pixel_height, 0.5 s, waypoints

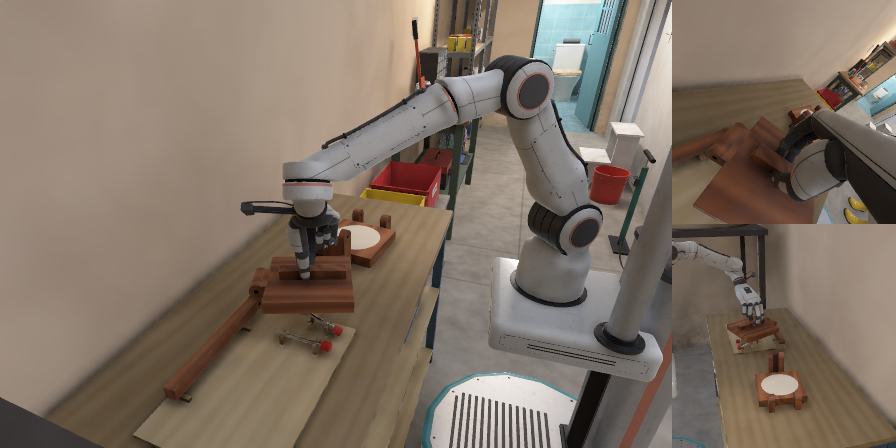R -83 534 798, -1 100 -4, -3 4 100, 24, tips 22 50 176, 34 96 178, 8 96 178, -15 60 80, -31 59 72. Base. Camera 710, -1 47 88, 100 3 0

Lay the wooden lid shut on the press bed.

R322233207499564499485t504533486i498483495m499484494r500500500l501500501 B500500500
